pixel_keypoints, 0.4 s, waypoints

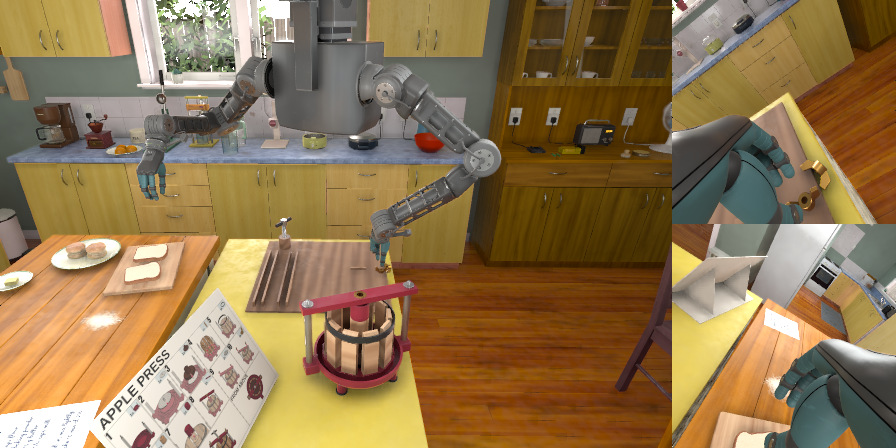R -573 -99 1330, 1 91 42, -15 42 -89, 36, tips 15 22 124, 24 72 126, 6 72 125, -10 40 66. L 164 130 1497, 1 90 43, 4 43 -90, 28, tips 15 -25 124, 24 -68 125, 6 -68 125, -10 -40 66. Base. Camera 1692, 0 -90 -44

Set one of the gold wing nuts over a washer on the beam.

R315399500328447503317459497t500500500i500500500m500500500r500500500 L545510506545558509544550503t500501500i500501500m500501500r500500500 B500500500
